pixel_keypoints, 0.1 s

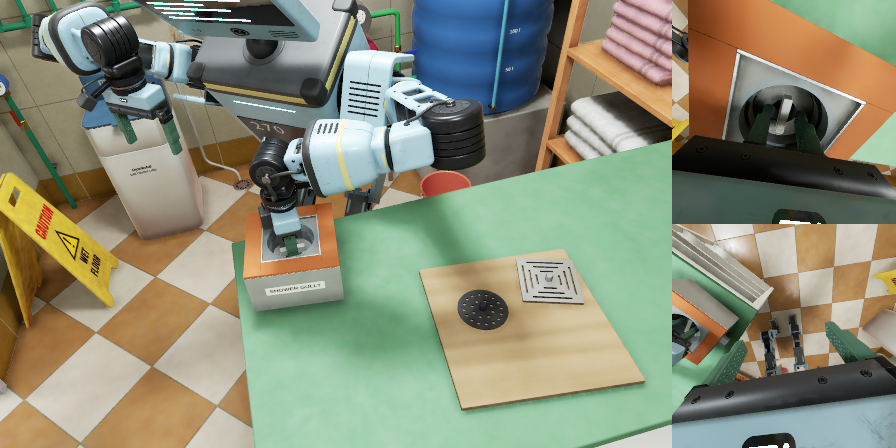R -366 -164 991, 10 73 68, -89 -24 39, 110. L -89 49 1002, 10 73 67, 24 64 -73, 32. Base. Camera 784, -10 -73 -68

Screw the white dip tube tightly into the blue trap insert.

R295295500 L444458488459539490449515488 B500500500
